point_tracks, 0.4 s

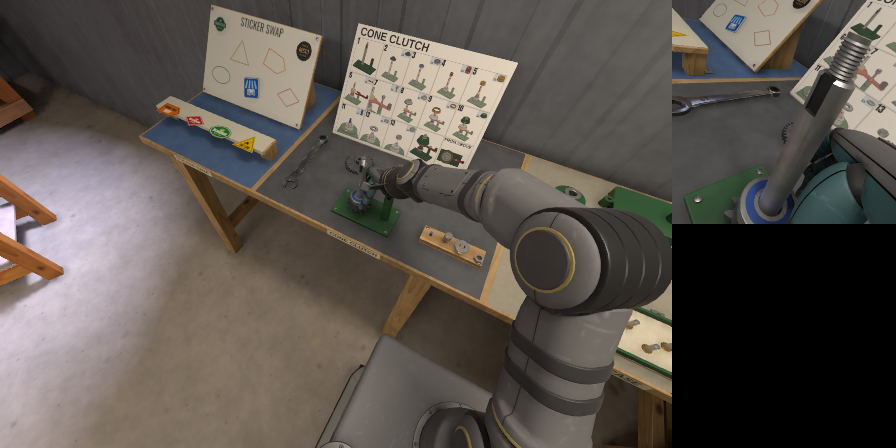R 63 -75 745, -41 51 76, 1 -83 56, 40, tips 13 3 105, 13 74 105, 5 37 62. Base. Camera 1458, 0 -55 -83
0: (386.1, 161.3, 0.654)
1: (360.7, 202.5, 0.728)
2: (359.7, 184.1, 0.761)
3: (0.013, 0.003, 0.105)
4: (0.013, 0.074, 0.105)
5: (0.005, 0.037, 0.062)
base: (0.000, 0.000, 0.000)

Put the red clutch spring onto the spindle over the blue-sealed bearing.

0: (418.4, 140.4, 0.612)
1: (387.9, 186.4, 0.686)
2: (385.6, 167.7, 0.720)
